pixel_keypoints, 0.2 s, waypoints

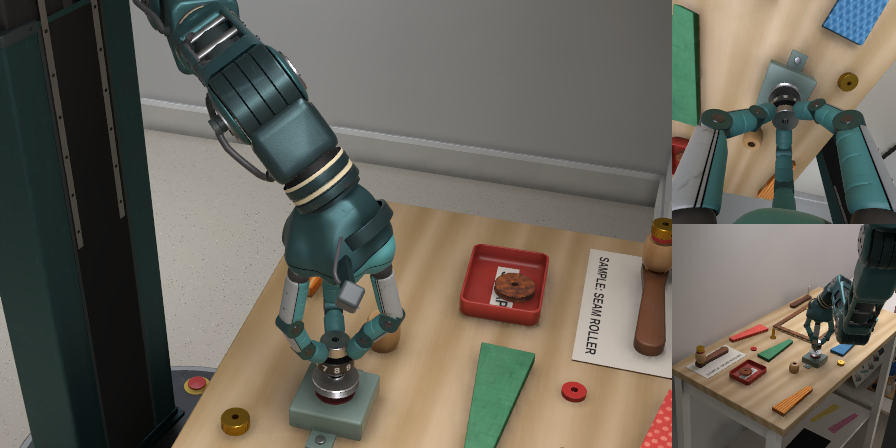R 1 104 954, -1 82 57, -91 -24 33, 19, tips 0 -18 151, 17 10 152, -15 9 152. Base. Camera 707, 0 -83 -56

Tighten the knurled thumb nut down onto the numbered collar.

R499506500514679497482658501t500526485i465479472m533482474 B500500499
